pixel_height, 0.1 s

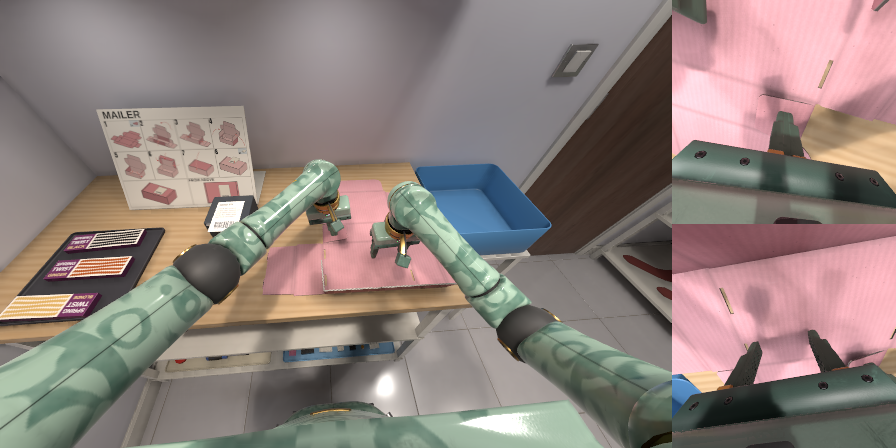R 138 512 349, -3 99 15, -99 -1 -14, 65. L -7 520 428, 13 99 8, -99 14 -8, 0. Base. Head -5 49. Camera 544, 0 75 66, 100 0 0

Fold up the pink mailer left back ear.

R397249047501481500473 L333232023501500501500 B500500500
